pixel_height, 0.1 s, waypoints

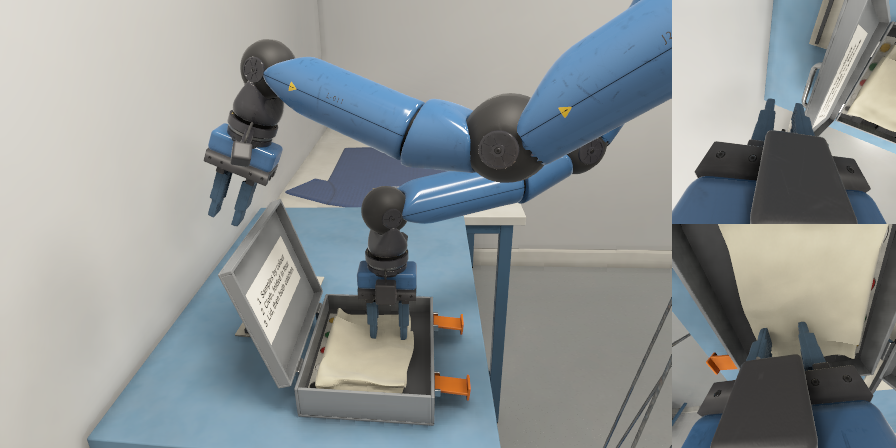R 55 535 744, 0 100 0, -99 0 16, 40. L -185 289 723, -40 91 6, 90 41 -15, 27. Base. Camera 579, -3 41 91, 100 7 0

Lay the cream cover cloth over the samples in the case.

R388329040500500500490 L226211289500500500500 B500500500
